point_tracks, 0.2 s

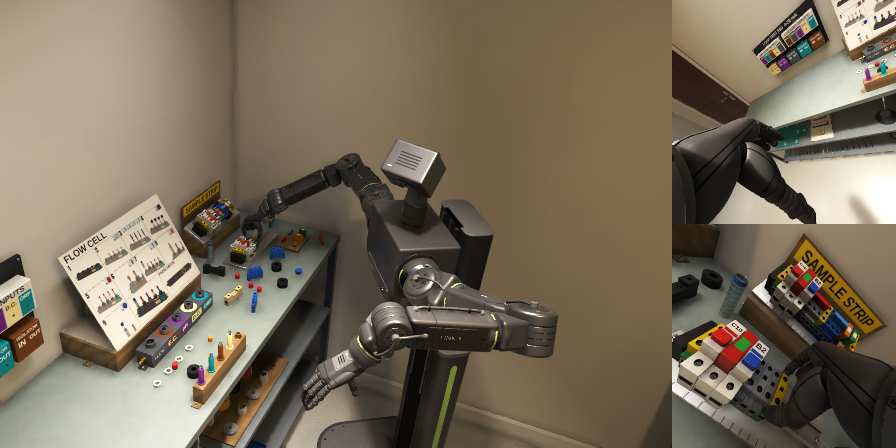R -321 47 2152, -9 86 50, -93 -26 28, 25, tips 12 14 104, 13 65 105, 6 38 53, -9 36 47, -18 35 43. L -10 336 1112, -8 87 50, 97 -4 22, 81, tips 13 10 103, 18 -89 104, 3 -90 105, -11 -90 102, -24 -88 86. Base. Camera 1193, 8 -87 -49
0: (251.3, 207.7, 2.092)
1: (256.0, 236.9, 2.146)
2: (245.6, 233.8, 2.158)
3: (0.012, 0.014, 0.104)
4: (0.013, 0.065, 0.105)
5: (0.006, 0.038, 0.053)
6: (-0.009, 0.036, 0.047)
7: (-0.018, 0.035, 0.043)
10: (335.0, 347.8, 1.052)
11: (354.8, 391.3, 1.123)
12: (304.9, 396.6, 1.101)
13: (0.013, 0.010, 0.103)
14: (0.018, -0.089, 0.104)
15: (0.003, -0.090, 0.105)
16: (-0.011, -0.090, 0.102)
17: (-0.024, -0.088, 0.086)
base: (0.000, 0.000, 0.000)

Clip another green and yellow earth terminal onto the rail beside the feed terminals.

0: (251.1, 209.1, 2.094)
1: (254.0, 237.7, 2.150)
2: (247.2, 235.7, 2.158)
3: (0.015, 0.033, 0.100)
4: (0.014, 0.046, 0.101)
5: (0.006, 0.037, 0.053)
6: (-0.009, 0.036, 0.046)
10: (334.8, 348.1, 1.052)
11: (354.6, 391.5, 1.123)
12: (304.7, 396.8, 1.101)
